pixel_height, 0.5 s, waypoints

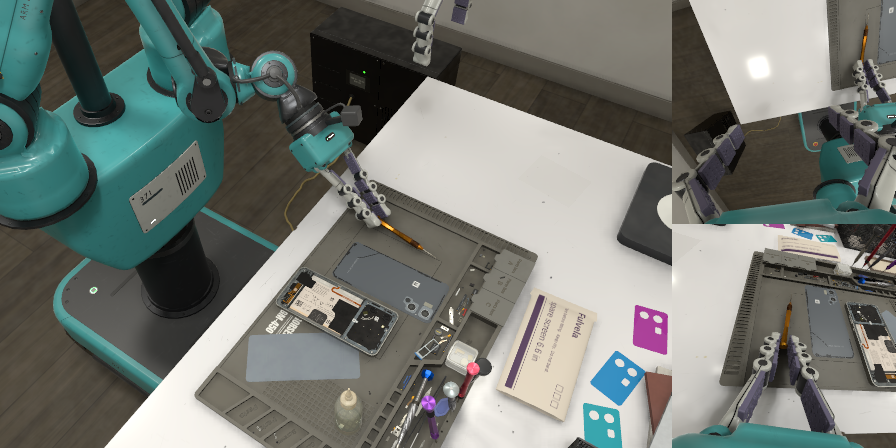R 54 681 567, 59 64 -49, -63 0 -77, 13. L 156 503 757, 0 100 0, -54 0 -84, 116. Camera 704, -1 78 62, 100 1 0

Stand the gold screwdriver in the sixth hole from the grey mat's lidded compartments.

R374196060500500500487 L440040201
